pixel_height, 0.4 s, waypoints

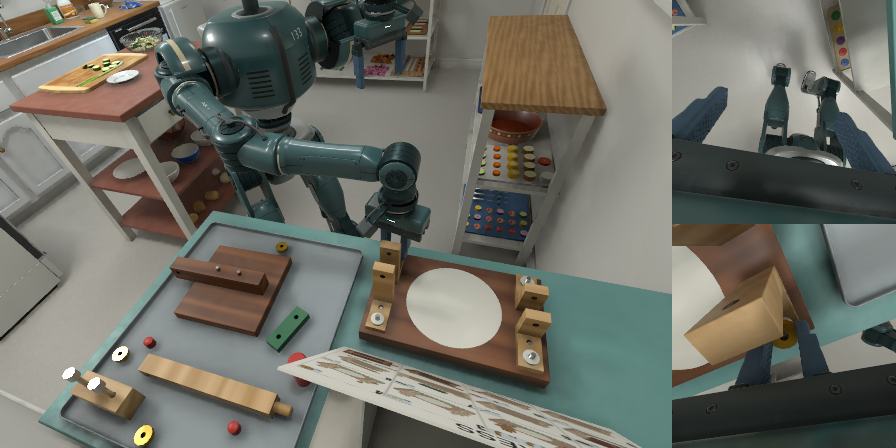R 69 536 452, -1 100 1, -85 -1 52, 26. L 74 327 818, 0 100 0, -81 0 -59, 110. Base. Camera 613, -7 70 71, 100 10 0

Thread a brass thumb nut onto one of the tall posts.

R394248078502601500494 L379074286 B500500500
